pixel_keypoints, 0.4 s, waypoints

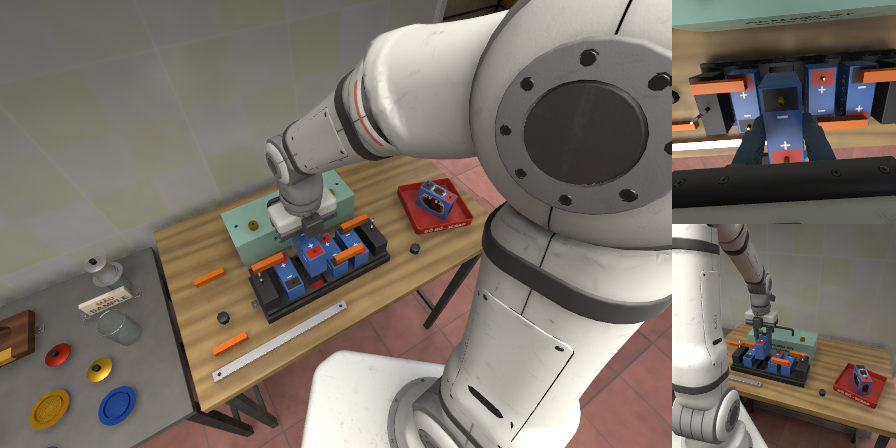R -57 37 620, 0 60 80, 86 -41 31, 37. Base. Head 8 53. Camera 1410, 0 -61 -79

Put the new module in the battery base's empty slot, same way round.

R468493569468547568476541549 B500500500 E499500
